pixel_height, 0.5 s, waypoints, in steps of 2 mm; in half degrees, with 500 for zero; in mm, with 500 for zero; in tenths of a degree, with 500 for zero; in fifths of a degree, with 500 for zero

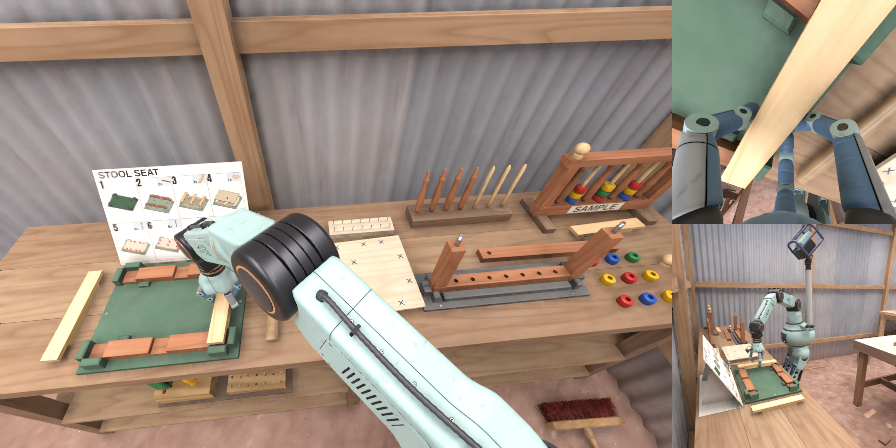R -293 736 387, -2 100 -1, 99 2 12, 32, tips 0 -39 146, 13 11 143, -12 11 143. Base. Head -5 48. Camera 1563, 0 74 67, 100 0 0

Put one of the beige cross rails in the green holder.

R230299407500500500484t500528490i503483497m499483496 B500500500
